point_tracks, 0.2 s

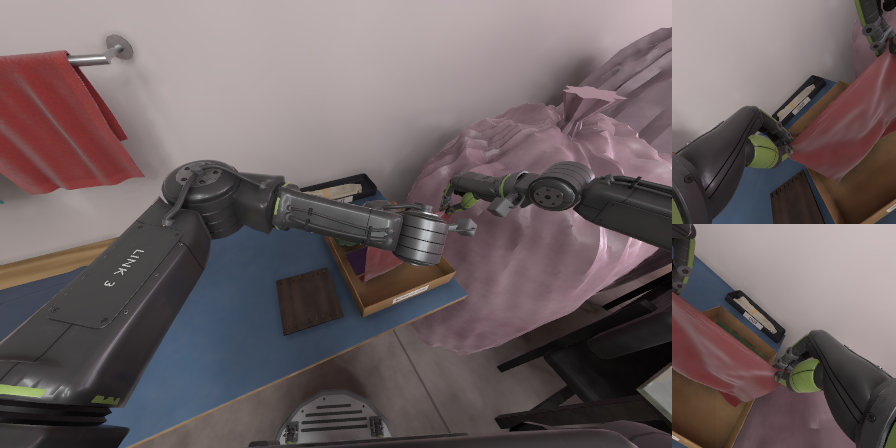R 287 -41 575, -10 50 86, -47 -79 40, 0, tips 16 41 125, 24 51 126, 5 48 125, -10 43 56, -22 41 51. L 91 23 526, -9 50 86, 17 86 -48, 0, tips 17 -44 124, 25 -54 126, 6 -50 125, -10 -43 56, -22 -42 51. Base. Head -3 46. Camera 1424, 0 -69 -72
0: (476.9, 174.9, 0.472)
1: (449.2, 209.9, 0.571)
2: (444.0, 204.0, 0.579)
3: (0.016, 0.041, 0.125)
4: (0.024, 0.051, 0.126)
5: (0.005, 0.048, 0.125)
6: (-0.010, 0.043, 0.056)
7: (-0.022, 0.041, 0.051)
10: (388.9, 204.0, 0.423)
11: (374.6, 236.8, 0.521)
12: (372.4, 229.3, 0.531)
13: (0.017, -0.044, 0.124)
14: (0.025, -0.054, 0.126)
15: (0.006, -0.050, 0.125)
16: (-0.010, -0.043, 0.056)
17: (-0.022, -0.042, 0.051)
base: (0.000, 0.000, 0.000)
head: (-0.050, 0.804)

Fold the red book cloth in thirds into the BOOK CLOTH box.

0: (481.2, 180.2, 0.466)
1: (452.6, 214.8, 0.565)
2: (447.2, 208.6, 0.573)
3: (0.016, 0.055, 0.120)
4: (0.022, 0.043, 0.123)
5: (0.005, 0.041, 0.122)
6: (-0.011, 0.043, 0.056)
7: (-0.021, 0.041, 0.051)
10: (392.5, 211.0, 0.417)
11: (377.3, 242.9, 0.515)
12: (375.1, 235.2, 0.525)
13: (0.016, -0.055, 0.119)
14: (0.022, -0.045, 0.123)
15: (0.006, -0.045, 0.122)
17: (-0.021, -0.041, 0.052)
head: (-0.052, 0.804)
